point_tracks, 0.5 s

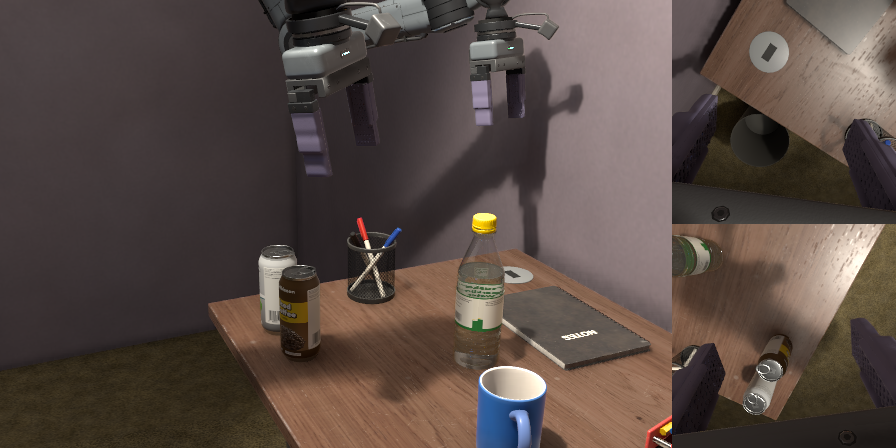R 8 -84 851, 18 91 36, -53 40 -75, 94. L 277 -184 1269, 10 97 21, -67 23 -71, 94. Base. Camera 1269, 0 -94 -33
0: (322.5, 42.4, 0.807)
1: (367.5, 133.0, 0.894)
2: (314.6, 166.4, 0.808)
10: (495.7, 40.6, 1.243)
11: (481.8, 118.0, 1.228)
12: (516.7, 109.6, 1.309)
base: (0.000, 0.000, 0.000)

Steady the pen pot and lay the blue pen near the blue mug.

0: (318.5, 58.0, 0.841)
1: (360.0, 143.4, 0.917)
2: (332.9, 169.6, 0.861)
10: (477.8, 54.8, 1.256)
11: (465.7, 132.3, 1.243)
12: (510.5, 120.4, 1.309)
